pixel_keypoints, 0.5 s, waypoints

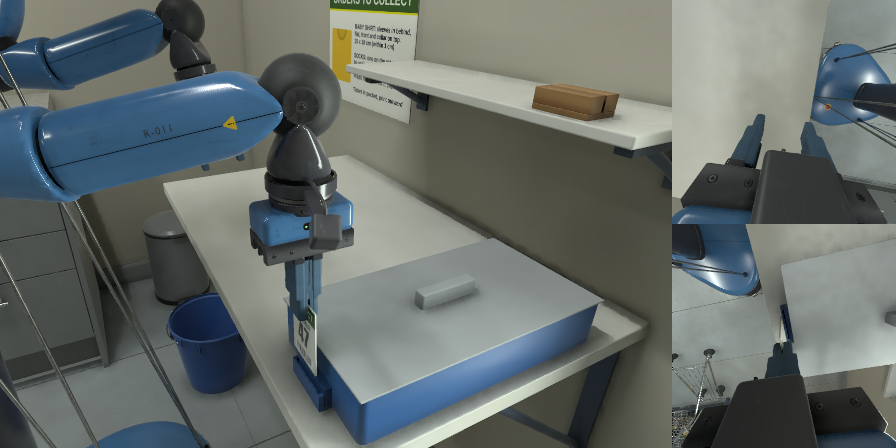R -36 88 512, -1 90 44, 89 -19 42, 1. L -198 -114 805, 21 92 32, -91 31 -29, 50. Base. Camera 1257, 1 -90 -44

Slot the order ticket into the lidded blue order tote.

R467476510462625510475620507 L364295500366409500405392500
